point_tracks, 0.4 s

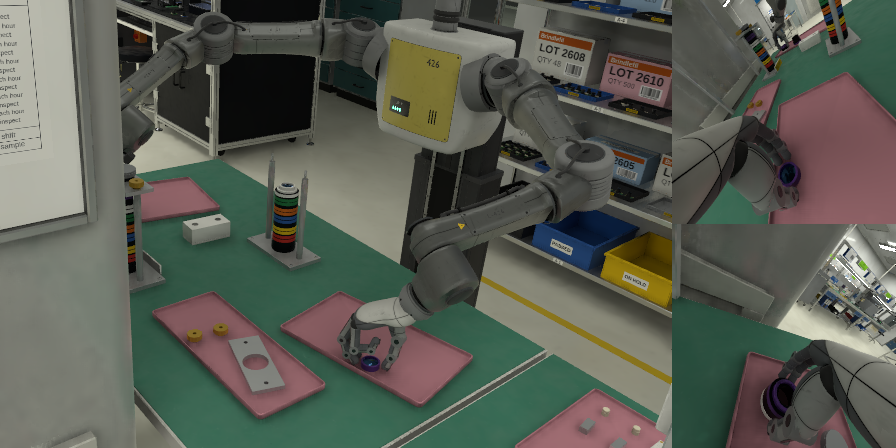R -591 -34 1641, -9 90 43, -98 -1 -18, 57, tips 13 14 134, 26 87 135, 7 88 135, -11 43 71. L 64 240 1220, -9 90 43, 95 21 -23, 39, tips 14 -23 134, 26 -79 135, 7 -79 135, -11 -44 71. Base. Camera 755, 9 -90 -43
0: (85.7, 161.8, 1.590)
1: (105.8, 209.0, 1.648)
2: (72.2, 208.5, 1.634)
3: (0.013, 0.014, 0.134)
4: (0.026, 0.087, 0.135)
5: (0.007, 0.088, 0.135)
6: (-0.011, 0.043, 0.071)
10: (378.8, 300.1, 1.169)
11: (386.8, 361.4, 1.213)
12: (354.8, 352.9, 1.227)
13: (0.014, -0.023, 0.134)
14: (0.026, -0.079, 0.135)
15: (0.007, -0.079, 0.135)
16: (-0.011, -0.044, 0.071)
base: (0.000, 0.000, 0.000)

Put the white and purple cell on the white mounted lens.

0: (85.6, 162.1, 1.591)
1: (103.5, 209.2, 1.648)
2: (74.2, 208.8, 1.636)
3: (0.014, 0.019, 0.134)
4: (0.026, 0.082, 0.135)
5: (0.007, 0.082, 0.135)
10: (378.9, 300.2, 1.169)
11: (386.9, 361.5, 1.213)
12: (354.8, 352.9, 1.227)
14: (0.026, -0.079, 0.136)
15: (0.007, -0.078, 0.135)
16: (-0.011, -0.043, 0.071)
